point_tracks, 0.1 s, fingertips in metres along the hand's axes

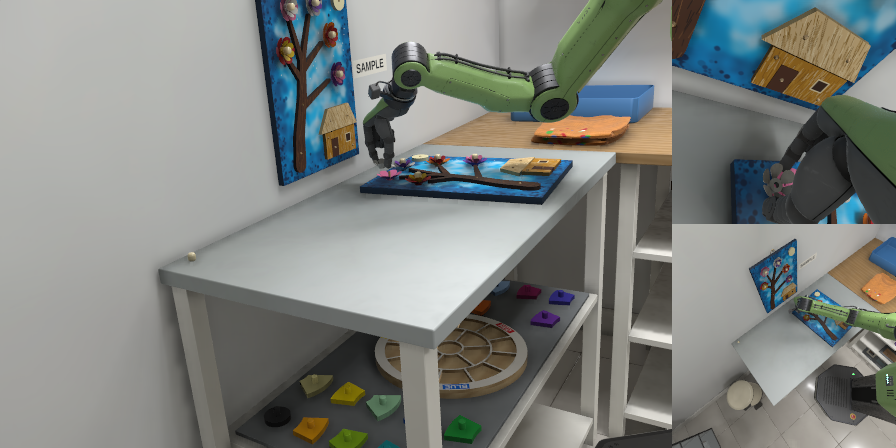R 95 -135 1345, 10 94 32, -47 -24 85, 17, tips 15 24 125, 15 67 125, 6 44 72, -10 40 63. Base. Camera 379, -10 -94 -32
0: (375.7, 101.3, 1.306)
1: (384.8, 160.0, 1.329)
2: (375.5, 157.2, 1.360)
3 thumb: (0.015, 0.024, 0.125)
4 index: (0.015, 0.067, 0.125)
5 middle: (0.006, 0.044, 0.072)
6 ring: (-0.010, 0.040, 0.063)
base: (0.000, 0.000, 0.000)

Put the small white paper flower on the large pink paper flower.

0: (375.7, 101.2, 1.306)
1: (384.5, 159.8, 1.330)
2: (375.8, 157.3, 1.359)
3 thumb: (0.015, 0.025, 0.124)
4 index: (0.015, 0.066, 0.125)
6 ring: (-0.010, 0.040, 0.064)
base: (0.000, 0.000, -0.072)
